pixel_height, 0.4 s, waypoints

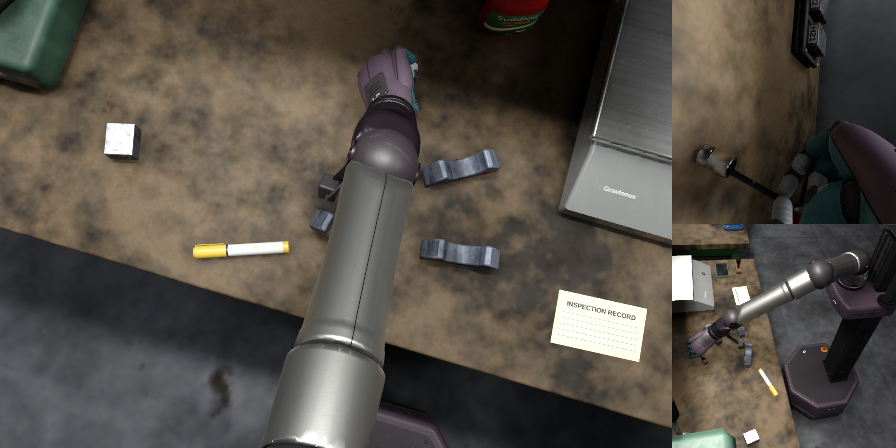R 106 802 292, 57 77 27, -50 6 87, 0, tips 18 37 106, 19 52 108, 7 45 63, -10 43 56, -22 42 51. Camera 864, 1 99 13, 100 -1 0

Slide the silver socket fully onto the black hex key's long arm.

R417096034481517546501t500509495i502491494m500500500r500500500l500500500
